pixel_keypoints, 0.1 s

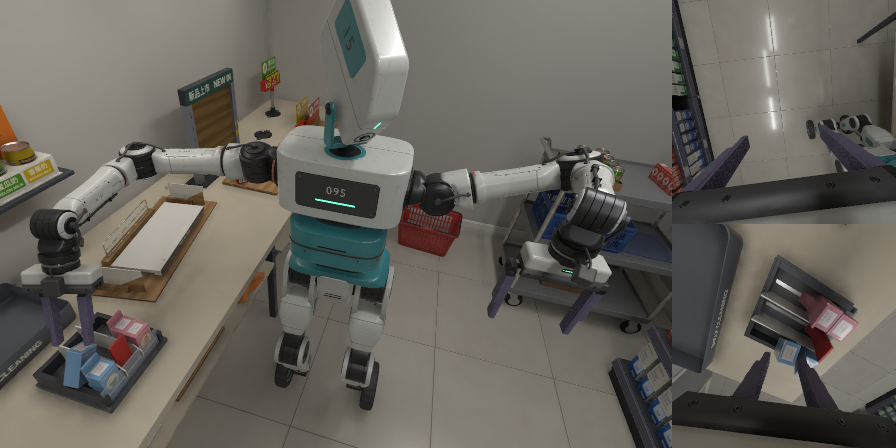R -572 249 772, -6 96 27, 99 2 14, 50. L 381 185 701, -7 79 60, -97 -19 14, 128. Base. Camera 851, 7 -79 -60

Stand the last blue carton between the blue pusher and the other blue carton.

R240592519228666512258669505 L717574500 B500500500
